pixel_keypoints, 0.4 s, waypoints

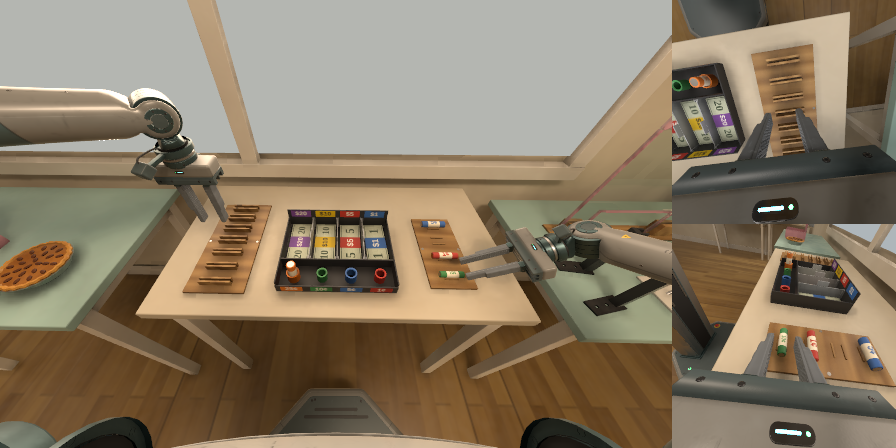R 363 121 617, -87 33 38, 2 -73 68, 38. L -324 -21 592, 0 68 73, -100 -1 1, 44. Base. Head 0 47. Camera 585, 0 -68 -73

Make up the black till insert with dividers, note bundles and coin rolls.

R675554530630585529623558527 L356431500365487500389487500 B500500500
